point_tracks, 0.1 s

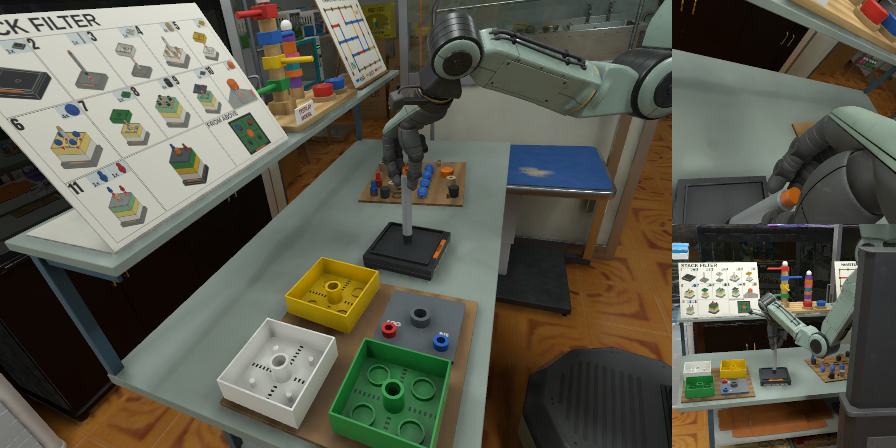R 141 -90 730, 15 89 43, -39 -35 85, 16, tips 21 37 148, 31 72 150, 8 73 149, -14 51 67. Base. Camera 494, -12 -86 -50
0: (401.2, 116.9, 0.678)
1: (410.7, 180.0, 0.715)
2: (400.8, 175.7, 0.745)
3: (0.021, 0.037, 0.148)
4: (0.031, 0.072, 0.150)
5: (0.008, 0.073, 0.149)
6: (-0.014, 0.051, 0.067)
base: (0.000, 0.000, 0.000)

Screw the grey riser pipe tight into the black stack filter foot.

0: (400.0, 117.3, 0.676)
1: (415.8, 179.4, 0.712)
2: (396.1, 176.2, 0.746)
3: (0.020, 0.032, 0.148)
4: (0.031, 0.081, 0.150)
5: (0.008, 0.079, 0.149)
6: (-0.014, 0.049, 0.073)
